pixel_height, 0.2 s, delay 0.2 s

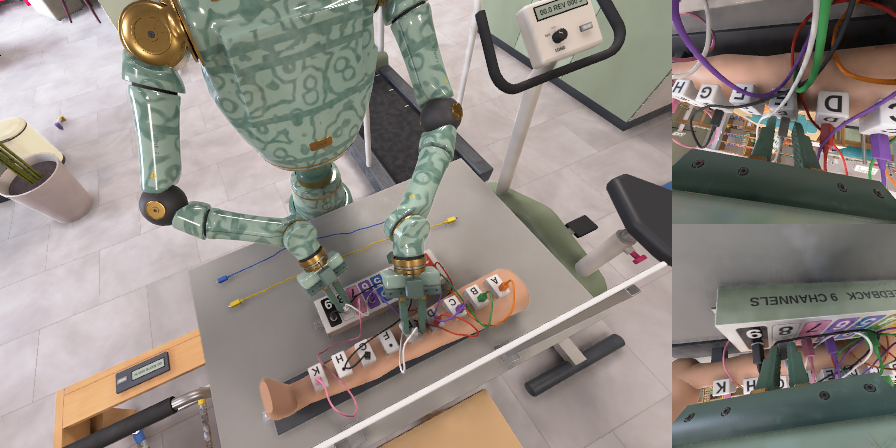R -48 755 252, 45 68 -57, 78 1 63, 11. L 106 688 178, 5 64 -77, 100 1 6, 23. Base. Camera 825, -7 84 54, 100 9 0

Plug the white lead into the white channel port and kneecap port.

R341299082504500502489 L413326136500500500500 B500500500
